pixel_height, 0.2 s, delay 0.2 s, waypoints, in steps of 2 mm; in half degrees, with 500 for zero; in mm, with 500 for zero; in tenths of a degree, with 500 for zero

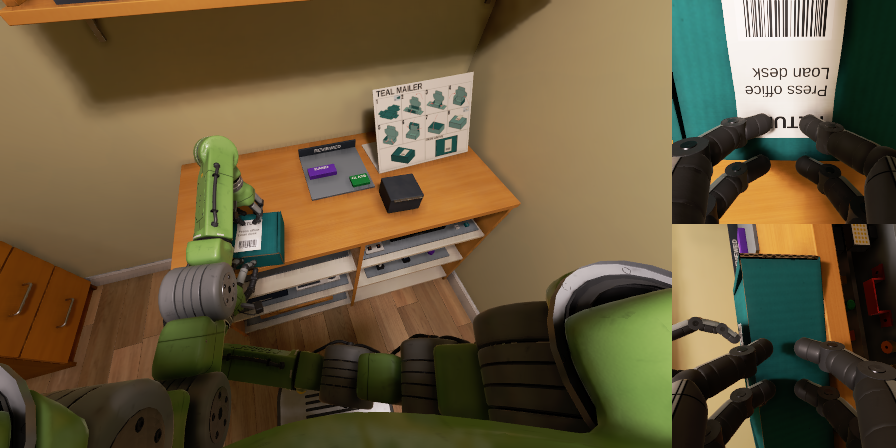R -253 655 298, 11 34 94, -4 94 -33, 15, tips 18 -15 147, 18 16 147, -18 16 147, -18 -15 147. L -271 620 453, -1 100 4, -99 0 -11, 20, tips 18 19 147, 18 -17 147, -18 -18 147, -18 18 147. Base. Camera 1471, 0 82 57, 100 0 0

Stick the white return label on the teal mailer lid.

R247266408500500500501t500501500i500500500m500500500r500500500 L248218422500500500513t500505502i500491503m500500500r500500500 B500499500
